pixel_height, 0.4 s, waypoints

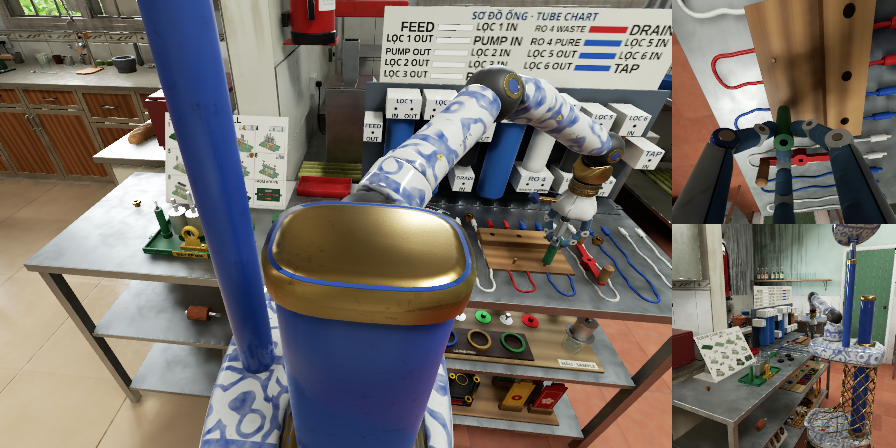R 565 556 678, 0 100 0, 72 0 69, 16, tips 0 -17 146, 14 8 146, -13 7 146. Base. Camera 649, 0 59 80, 100 0 0

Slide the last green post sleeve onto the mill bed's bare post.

R558222150500493500485t500510495i487492493m513492493
